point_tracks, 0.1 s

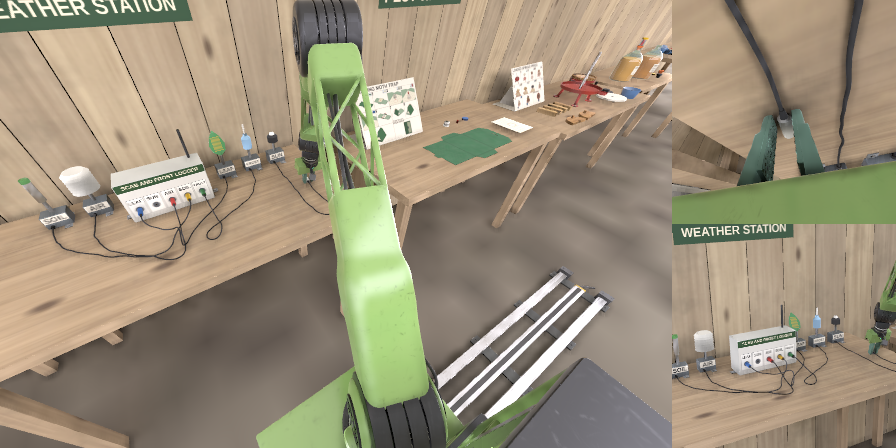R -125 -189 1190, -15 48 86, -89 30 -33, 21. Base. Camera 670, 0 -73 -68
0: (308.5, 161.8, 1.087)
1: (310.9, 179.0, 1.197)
2: (302.3, 181.4, 1.183)
base: (0.000, 0.000, 0.000)

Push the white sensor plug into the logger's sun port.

0: (308.5, 161.8, 1.087)
1: (308.7, 179.6, 1.193)
2: (304.5, 180.8, 1.187)
